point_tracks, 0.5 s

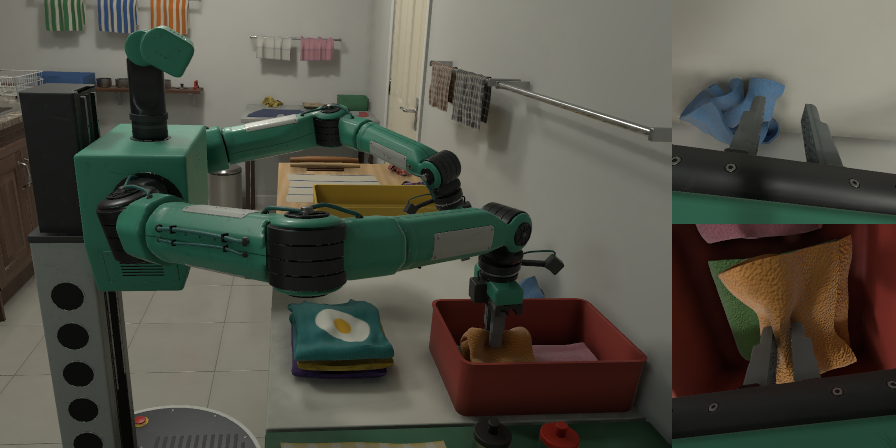R 279 199 995, 3 93 36, 10 36 -93, 14. L 298 65 1318, 31 90 31, 5 -34 94, 34. Base. Camera 610, 3 -94 -34
0: (497.3, 274.5, 0.951)
1: (488.6, 330.1, 1.011)
2: (495.4, 340.5, 0.979)
10: (449.0, 204.3, 1.281)
11: (459.9, 246.3, 1.343)
12: (463.8, 255.1, 1.292)
base: (0.000, 0.000, 0.000)

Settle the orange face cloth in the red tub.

0: (499.8, 270.0, 0.943)
1: (491.5, 327.3, 0.999)
2: (497.7, 336.2, 0.972)
10: (449.0, 204.2, 1.281)
11: (459.9, 246.3, 1.343)
12: (463.8, 255.1, 1.292)
